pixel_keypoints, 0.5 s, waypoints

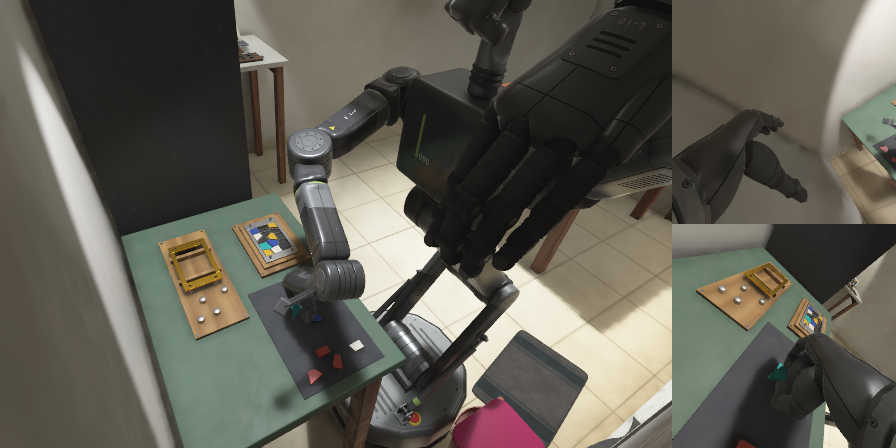R -81 184 873, -8 74 67, -57 -58 58, 12, tips 18 28 107, 18 65 109, 6 44 65, -10 42 58, -21 41 53. L 122 -9 296, -6 76 65, 85 -30 43, 96, tips 15 12 123, 21 -106 124, 4 -106 125, -13 -107 122, -28 -104 102. Base. Camera 756, 6 -76 -65

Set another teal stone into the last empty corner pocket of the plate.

R456522583456581580457571575t500504499i501496498m500500500r500500500l500500500 L737224500 B500500500
